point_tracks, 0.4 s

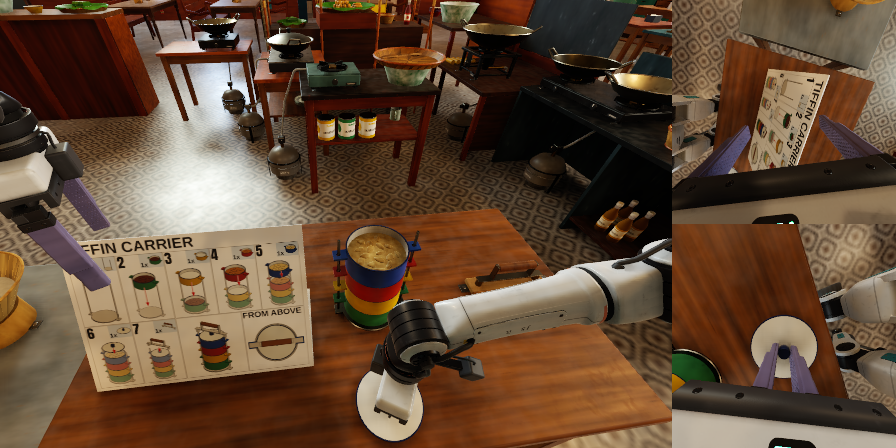R 101 322 527, 1 73 68, -38 63 -68, 21. L -364 37 434, 0 74 68, -51 -58 63, 128. Base. Camera 1359, 0 -74 -68
0: (398.8, 372.3, 0.446)
1: (392.0, 385.5, 0.541)
2: (386.4, 408.6, 0.513)
10: (41.4, 182.0, 0.353)
11: (97.3, 219.8, 0.481)
12: (95.2, 282.1, 0.387)
base: (0.000, 0.000, 0.000)

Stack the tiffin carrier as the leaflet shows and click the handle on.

0: (400.5, 368.0, 0.434)
1: (391.9, 388.0, 0.522)
2: (389.1, 399.5, 0.509)
